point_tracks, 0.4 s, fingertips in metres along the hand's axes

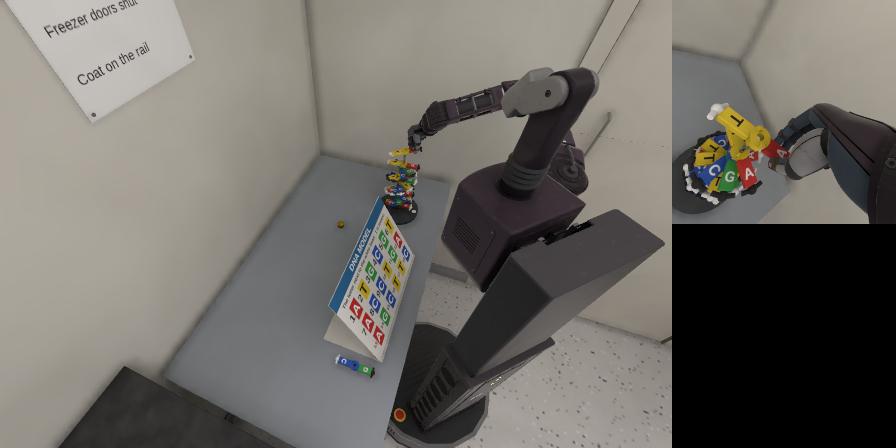R 278 -272 1116, 5 65 76, -20 -73 65, 14, tips 13 25 105, 19 50 106, 6 51 105, -8 36 47, -18 35 43. Base. Camera 1752, -5 -65 -76
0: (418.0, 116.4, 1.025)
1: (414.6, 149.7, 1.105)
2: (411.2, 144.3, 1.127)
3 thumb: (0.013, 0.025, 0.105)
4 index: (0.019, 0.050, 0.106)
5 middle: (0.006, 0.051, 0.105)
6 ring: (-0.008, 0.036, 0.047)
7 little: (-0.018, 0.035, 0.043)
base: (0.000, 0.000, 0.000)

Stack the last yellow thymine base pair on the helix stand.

0: (417.3, 120.9, 1.038)
1: (413.2, 152.4, 1.122)
2: (411.2, 149.2, 1.135)
3 thumb: (0.014, 0.044, 0.097)
4 index: (0.017, 0.037, 0.101)
5 middle: (0.005, 0.043, 0.102)
6 ring: (-0.008, 0.035, 0.047)
